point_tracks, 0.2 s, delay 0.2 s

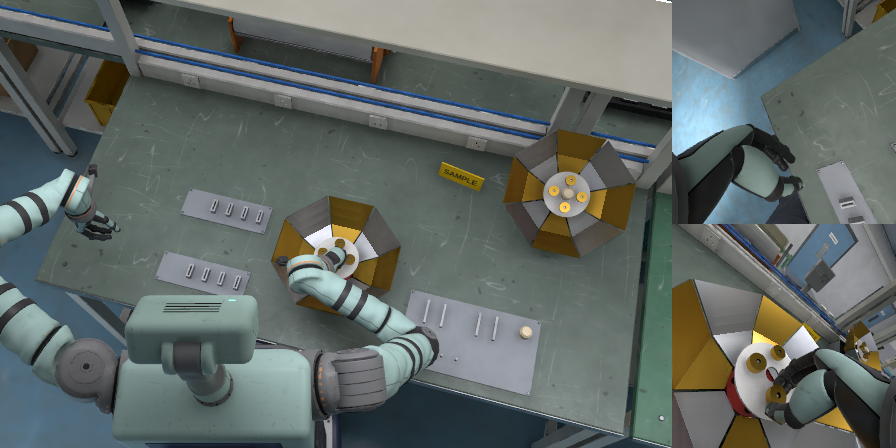R -8 106 1715, 1 41 91, 67 -68 30, 18, tips 12 23 104, 20 54 105, 5 53 105. L -521 17 1648, 61 34 72, 79 -38 -48, 16, tips 13 -25 105, 20 -54 105, 6 -54 106. Base. Camera 1718, -1 -41 -91
0: (331.3, 248.3, 1.606)
1: (326.5, 272.4, 1.710)
2: (337.1, 261.4, 1.721)
3: (0.012, 0.023, 0.104)
4: (0.020, 0.054, 0.105)
5: (0.005, 0.053, 0.105)
10: (64.5, 212.3, 1.561)
11: (115.1, 227.3, 1.639)
12: (105.2, 233.3, 1.657)
13: (0.013, -0.025, 0.105)
14: (0.020, -0.054, 0.105)
15: (0.006, -0.054, 0.106)
base: (0.000, 0.000, 0.000)

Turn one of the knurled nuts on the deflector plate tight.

0: (330.4, 248.0, 1.606)
1: (327.0, 269.4, 1.713)
2: (336.5, 264.3, 1.717)
3: (0.013, 0.029, 0.103)
4: (0.019, 0.051, 0.104)
5: (0.005, 0.050, 0.105)
10: (64.2, 212.4, 1.562)
11: (114.9, 227.4, 1.639)
12: (104.8, 233.4, 1.657)
14: (0.020, -0.053, 0.105)
